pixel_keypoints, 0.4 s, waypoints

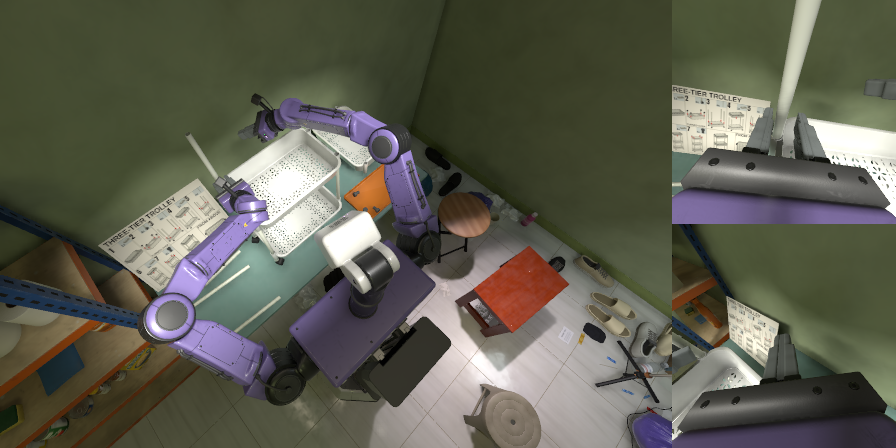R -315 -304 1022, -88 18 44, 4 -90 43, 0. L -362 -129 961, -64 -46 62, 73 -62 29, 31. Base. Camera 1259, -2 -44 -90

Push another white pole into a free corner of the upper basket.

R435349500 L411474469400442471387457471 B500500500
